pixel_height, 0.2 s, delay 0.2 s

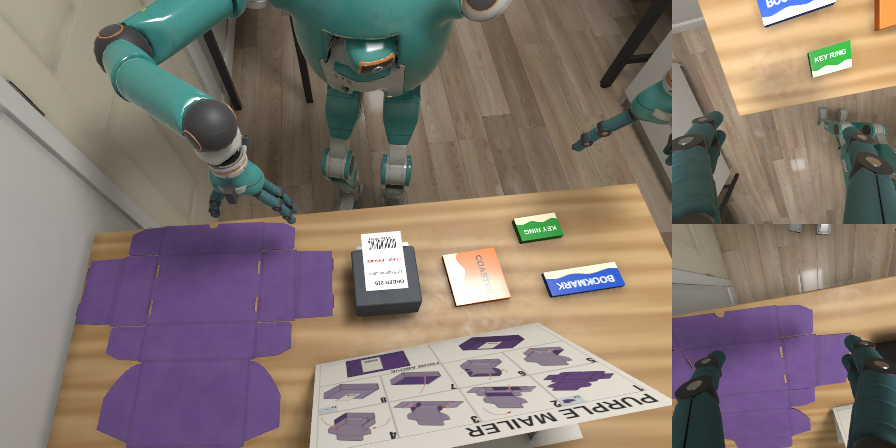R -208 665 364, 0 100 -5, 100 0 -6, 126, tips 0 -75 146, 12 74 147, -12 74 147. L 465 617 437, 0 100 0, -98 0 19, 126, tips 0 75 145, 12 -74 147, -12 -74 147. Base. Camera 789, -7 89 45, 100 8 0

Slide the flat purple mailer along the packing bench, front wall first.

R211253096497494501500i500500500m500500500 L625148172 B500500500
